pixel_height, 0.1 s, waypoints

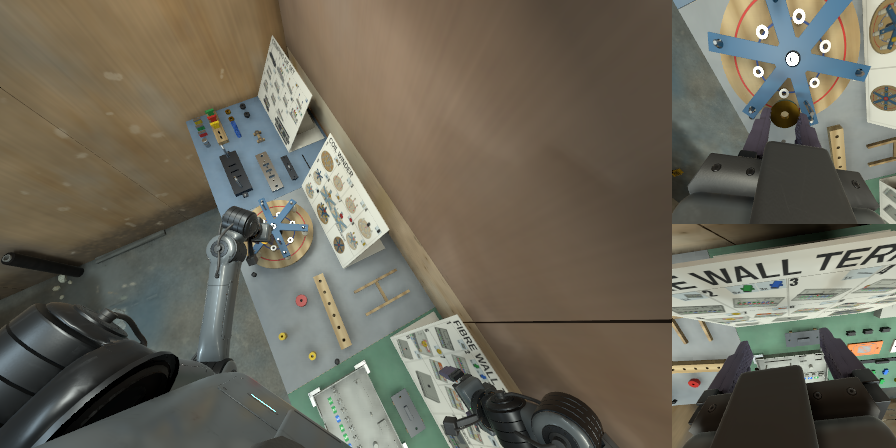R 314 742 -161, 0 100 0, 52 0 -86, 94. L -241 785 261, 1 99 10, 100 -1 -5, 36. Base. Head 29 68. Camera 969, 0 93 38, 100 0 0

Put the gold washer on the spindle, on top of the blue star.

R458390227500499501500 L267225167500501500464 B501500500 E499500
